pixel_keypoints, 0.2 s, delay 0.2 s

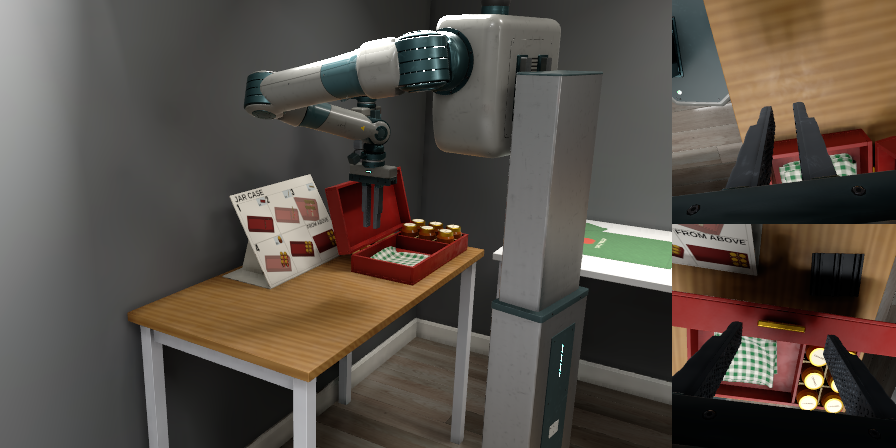R 101 -233 2220, -1 96 27, 54 -22 81, 86. L 101 -2 1834, -1 96 26, -83 -16 54, 21. Base. Camera 700, 1 -96 -26

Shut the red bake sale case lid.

R528352501520407503535401499 L536435500 B500500500
